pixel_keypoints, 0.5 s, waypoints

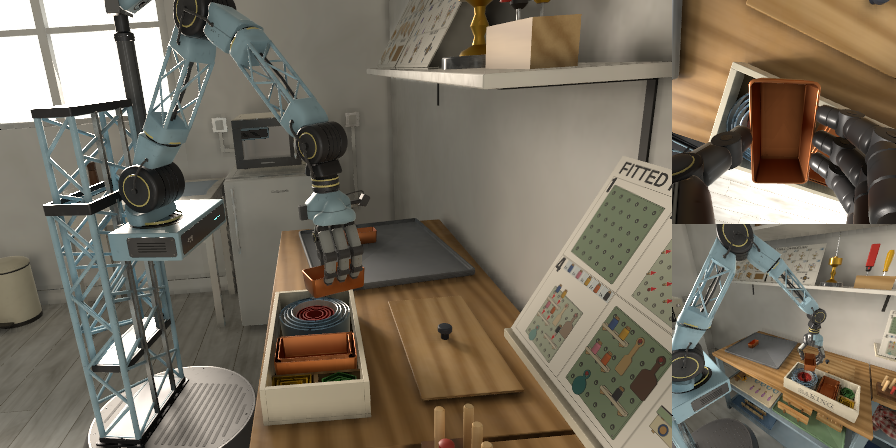R -6 94 1137, 9 95 28, 39 23 -89, 65, tips 0 -47 176, 30 42 178, 0 42 178, -30 42 178. Camera 604, -6 -95 -30

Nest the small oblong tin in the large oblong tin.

R473517392477591393479611394t500512498i500493499m500493499r500493499
